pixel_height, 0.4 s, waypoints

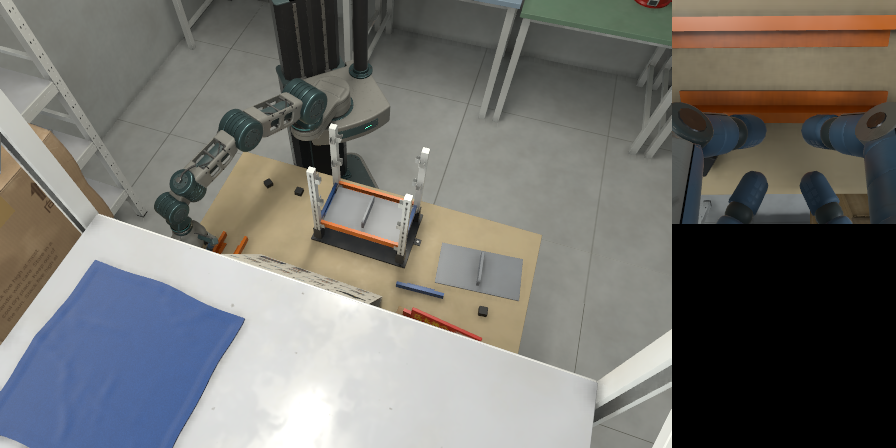R -495 1406 778, 0 100 0, -92 0 -40, 42, tips 0 -31 158, 30 0 157, 0 31 157, -31 0 158. Base. Camera 1481, -4 85 53, 100 4 0

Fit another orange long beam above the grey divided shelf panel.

R204262031500500500499t500500500i500500500m500501500r499500500 B500500500
